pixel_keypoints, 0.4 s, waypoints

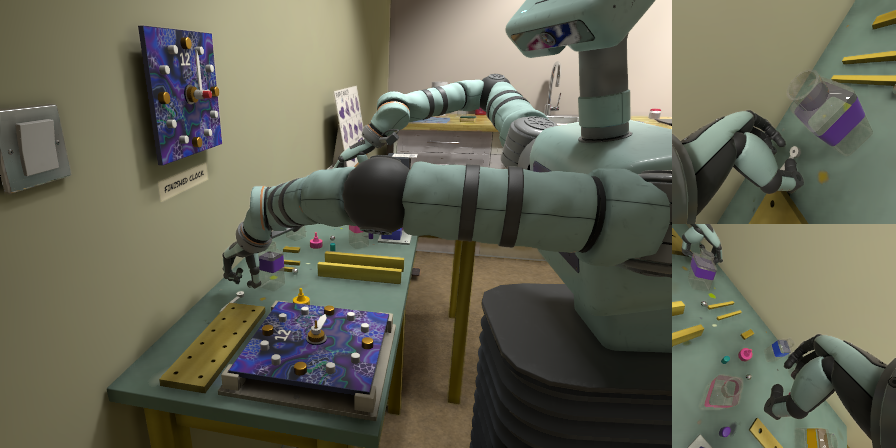R 39 -98 1128, 1 94 34, -99 -3 10, 16, tips 13 19 90, 14 60 91, 5 36 62. L -183 123 892, 3 95 32, 85 14 -50, 12, tips 14 -21 91, 14 -55 92, 5 -37 62. Base. Camera 430, -1 -94 -34

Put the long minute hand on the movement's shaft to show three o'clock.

R515368500t500500500i500500500m500500499 L397509506407596509398591506t500498499i500501500 B500500500
